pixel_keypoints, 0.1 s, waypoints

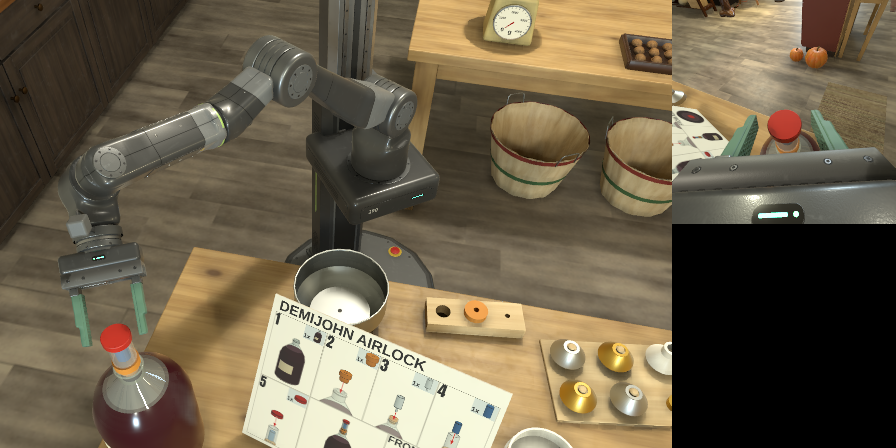R -319 156 866, 23 96 -16, -96 19 -21, 67. Base. Camera 1118, 3 -68 -73

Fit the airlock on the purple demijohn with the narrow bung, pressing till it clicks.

R265533499309644499247664499 B500500500
